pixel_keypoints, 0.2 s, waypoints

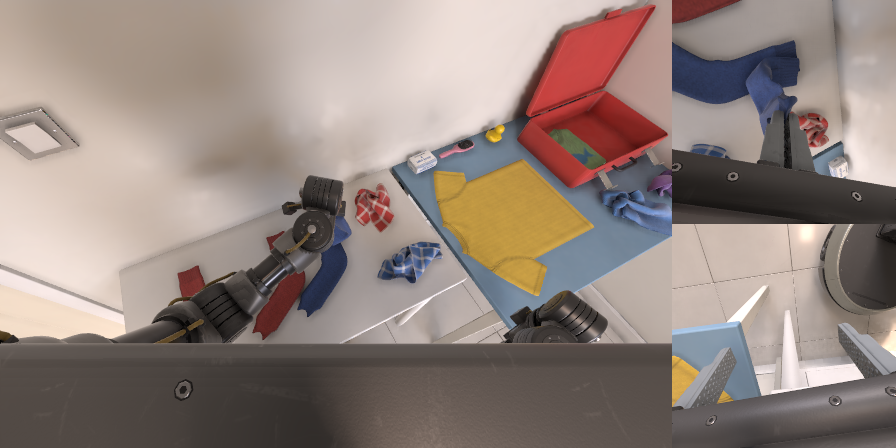R 421 271 706, 0 50 87, -86 44 -25, 110. L -19 -26 791, 3 15 99, 11 -98 14, 3. Base. Head 0 60. Camera 1609, 0 -50 -87

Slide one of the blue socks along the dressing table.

R703652500 L488476503491487501490496502 B500500500
